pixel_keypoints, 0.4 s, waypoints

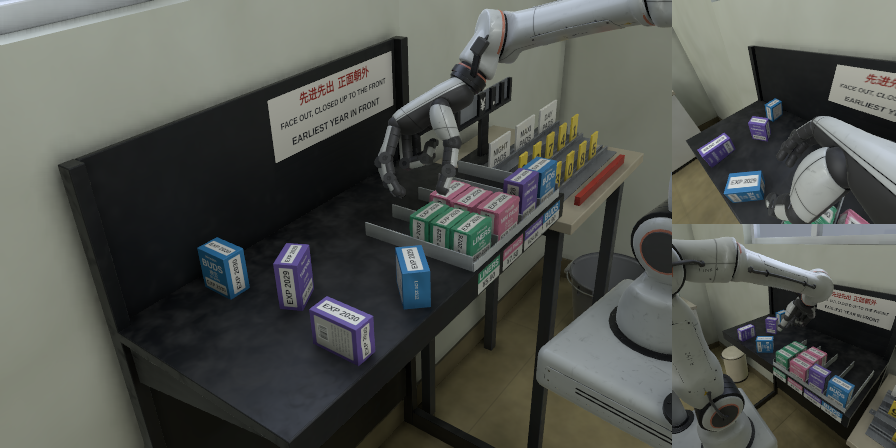R 146 -68 1125, -1 100 -9, -93 2 36, 57, tips 21 28 177, 34 106 178, 9 105 178, -14 57 93, -31 55 85. Base. Camera 651, -8 -87 -48

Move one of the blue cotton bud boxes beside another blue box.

R551404473593494466545511440t500500500i500500500m500500500r500500499l500500500 B500500500
